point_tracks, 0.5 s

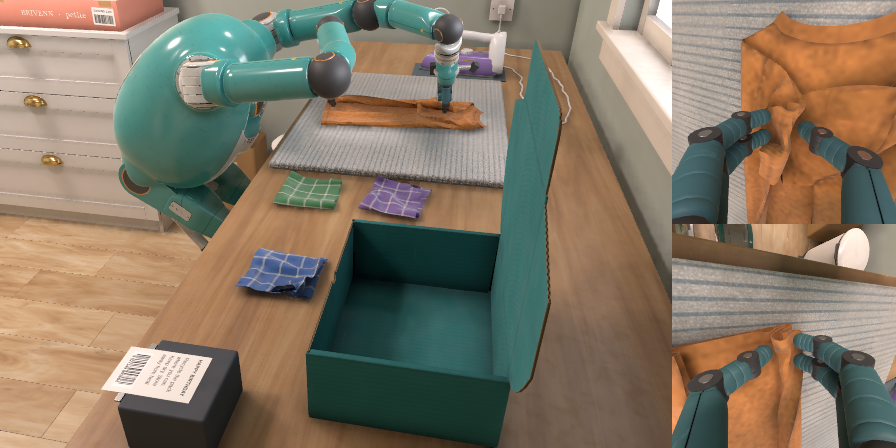R -6 -363 1680, 3 54 84, 9 -84 53, 21, tips 0 -20 145, 12 18 146, -12 17 146. L 299 -333 1614, 11 59 80, -9 80 -59, 27, tips 0 22 145, 12 -21 147, -12 -21 146. Base. Camera 1382, 0 -85 -53
0: (331.2, 63.8, 1.579)
1: (332.2, 101.1, 1.669)
2: (333.5, 90.8, 1.691)
3: (0.000, -0.020, 0.145)
4: (0.012, 0.018, 0.146)
5: (-0.012, 0.017, 0.146)
10: (445.5, 66.3, 1.519)
11: (444.0, 107.4, 1.601)
12: (443.7, 95.8, 1.628)
13: (0.000, 0.022, 0.145)
14: (0.012, -0.021, 0.147)
15: (-0.012, -0.021, 0.146)
base: (0.000, 0.000, 0.000)

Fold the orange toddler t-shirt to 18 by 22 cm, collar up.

0: (331.4, 60.5, 1.583)
1: (331.6, 103.0, 1.655)
2: (333.4, 91.8, 1.690)
3: (0.000, -0.026, 0.146)
4: (0.012, 0.025, 0.146)
5: (-0.012, 0.024, 0.146)
10: (445.4, 62.9, 1.523)
11: (444.6, 108.4, 1.586)
12: (443.8, 96.4, 1.627)
13: (0.000, 0.028, 0.145)
14: (0.012, -0.026, 0.147)
15: (-0.012, -0.027, 0.147)
